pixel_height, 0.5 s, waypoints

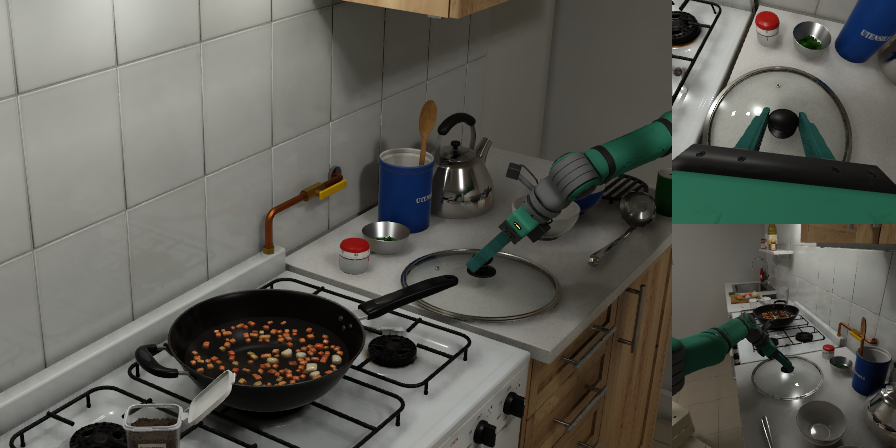R 307 922 1943, -53 78 32, 52 0 85, 53. Camera 983, 1 40 92, 100 -2 0

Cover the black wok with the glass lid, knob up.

R480249081500500500490
